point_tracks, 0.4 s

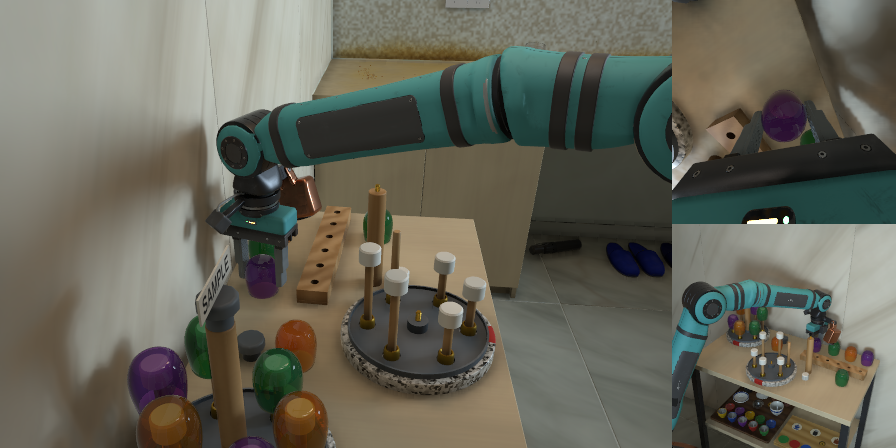R -120 81 910, -1 88 47, -93 -18 32, 56. Camera 1316, 0 -88 -47
0: (257.1, 206.7, 0.853)
1: (282.7, 277.5, 0.898)
2: (240.9, 267.9, 0.922)

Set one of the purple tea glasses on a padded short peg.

0: (256.5, 199.9, 0.847)
1: (281.5, 271.4, 0.892)
2: (241.2, 262.3, 0.915)
